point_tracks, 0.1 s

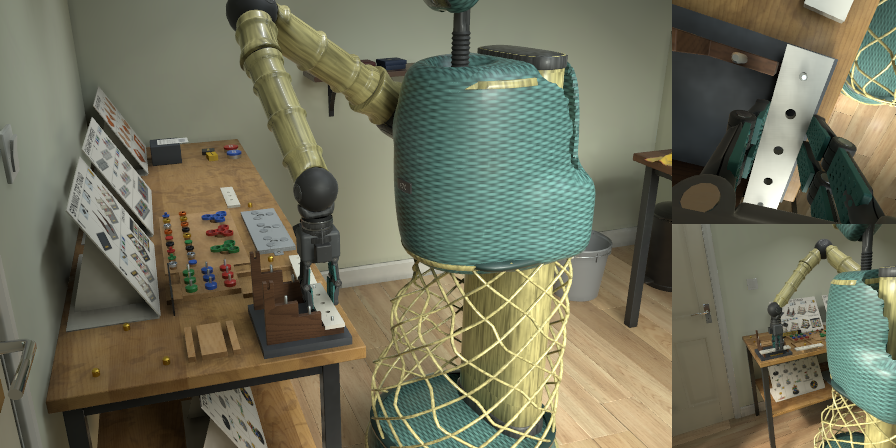R -33 147 1440, 3 93 36, 96 -12 24, 39. Base. Camera 711, -3 -93 -36
0: (317.0, 240.4, 1.397)
1: (305.4, 295.6, 1.433)
2: (332.9, 291.4, 1.447)
base: (0.000, 0.000, 0.000)

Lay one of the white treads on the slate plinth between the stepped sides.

0: (317.0, 240.9, 1.397)
1: (302.0, 296.6, 1.432)
2: (336.1, 291.4, 1.449)
